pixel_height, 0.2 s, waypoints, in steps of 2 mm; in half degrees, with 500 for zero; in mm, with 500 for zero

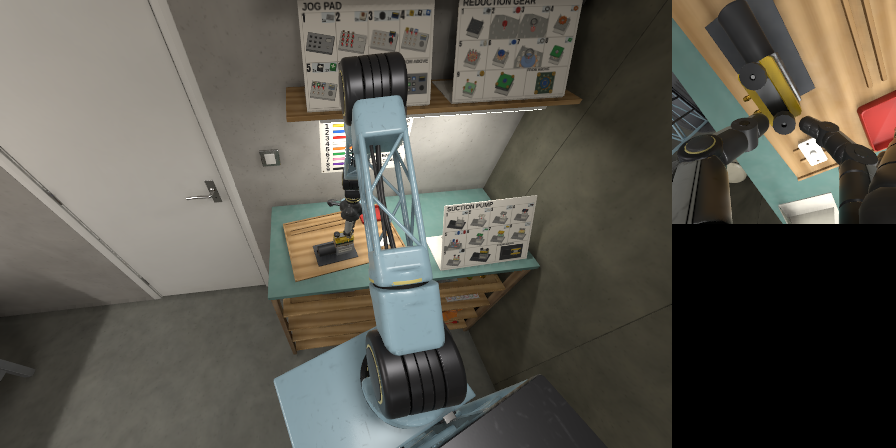R 65 884 747, 0 100 -1, 28 1 96, 35, tips 0 -30 176, 30 124 157, 0 28 178, -30 124 157. Camera 1917, 0 75 66, 100 0 0

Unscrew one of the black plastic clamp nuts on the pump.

R350228516500559500501t500500500i500500500m500501500r500500500
